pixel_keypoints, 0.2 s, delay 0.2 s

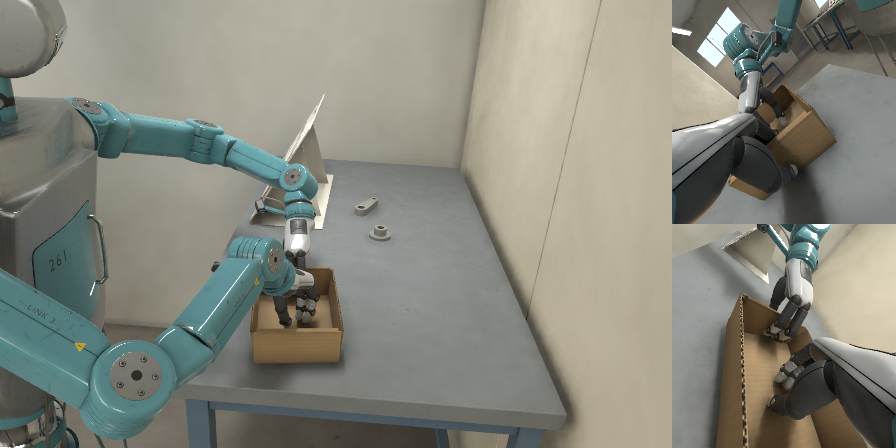R -76 178 1033, 0 88 48, 57 -40 72, 21, tips 15 29 125, 21 65 126, 4 65 126. L -85 126 1134, -3 97 23, -13 -23 96, 5, tips 16 -38 122, 21 -57 123, 4 -58 123. Base. Camera 618, 5 -91 -42

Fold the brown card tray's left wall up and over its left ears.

R456570505451659503465640506t502499501i500500500m500500500 L459513487458590498459596504t502475490i499517493m501506498 B500500500
